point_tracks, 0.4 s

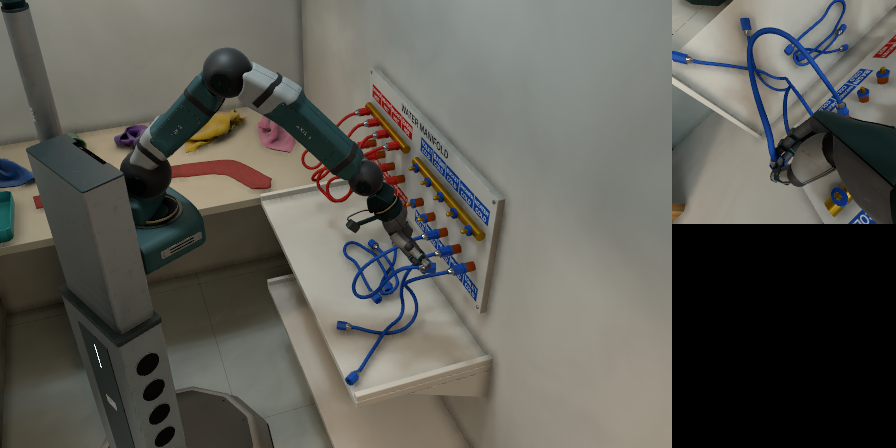R 193 91 1542, 59 77 -24, 18 16 97, 16, tips 9 31 126, 22 60 127, 4 64 130. Base. Camera 2046, 0 -81 -59
0: (389.5, 222.2, 1.570)
1: (422.0, 263.3, 1.524)
2: (422.9, 265.1, 1.559)
3: (0.009, 0.031, 0.126)
4: (0.022, 0.060, 0.127)
5: (0.004, 0.064, 0.130)
base: (0.000, 0.000, 0.000)

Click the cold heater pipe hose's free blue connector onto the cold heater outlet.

0: (395.3, 199.5, 1.564)
1: (437.3, 232.9, 1.533)
2: (435.6, 235.7, 1.553)
3: (0.012, 0.060, 0.115)
4: (0.021, 0.048, 0.123)
5: (0.005, 0.047, 0.123)
